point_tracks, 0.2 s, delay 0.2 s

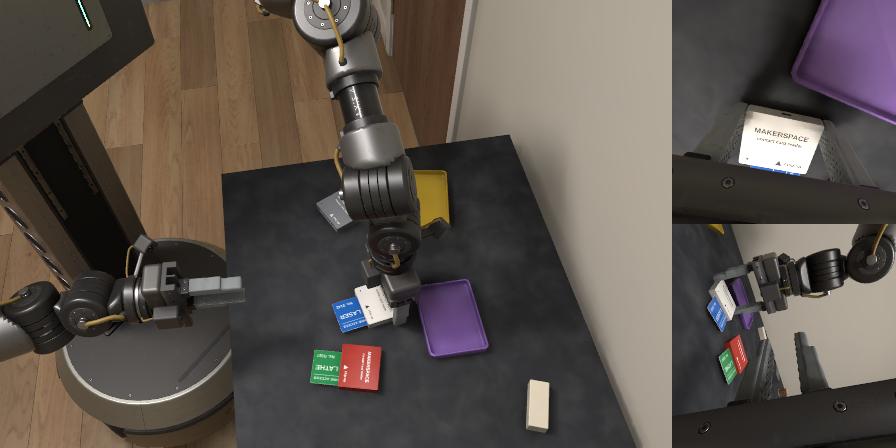R -145 96 950, 100 -9 1, -4 -58 -82, 22. L 88 119 1065, 4 58 82, 31 77 -56, 69. Camera 955, -4 -58 -82
0: (151.5, 297.0, 0.949)
1: (236.9, 296.3, 0.967)
2: (232.0, 281.9, 0.933)
10: (391.6, 256.8, 0.967)
11: (399.8, 319.9, 1.040)
12: (379.9, 273.9, 1.090)

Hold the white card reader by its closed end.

0: (151.7, 296.9, 0.949)
1: (237.1, 296.3, 0.967)
2: (232.1, 281.7, 0.933)
10: (392.2, 255.3, 0.963)
11: (402.6, 324.1, 1.030)
12: (378.2, 267.7, 1.092)
